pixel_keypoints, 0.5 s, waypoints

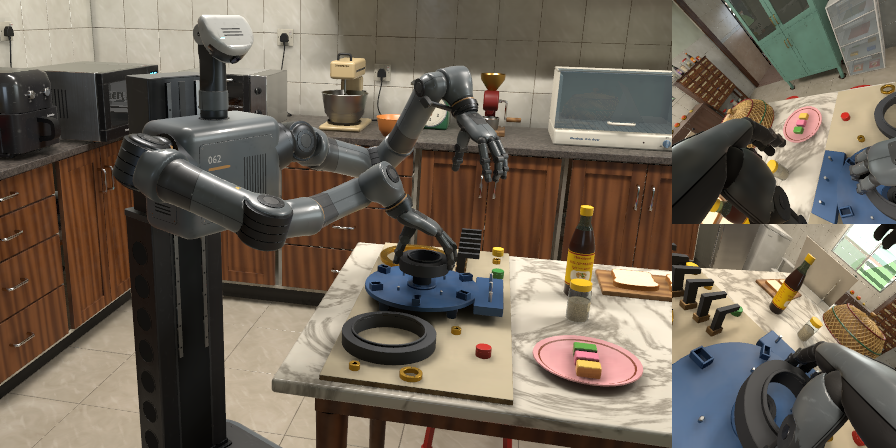R 204 84 1656, -1 95 31, 100 2 -4, 96, tips 17 -14 121, 30 112 121, 6 112 123, -18 106 121. L 320 -123 1645, -2 96 29, -56 -25 79, 96, tips 17 13 122, 29 -106 123, 6 -107 125, -18 -107 121. Base. Camera 681, 2 -96 -29

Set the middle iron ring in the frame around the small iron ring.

R585493514560564514606566514t498524503i498469507m500483502r501488503 L640343500 B500500500
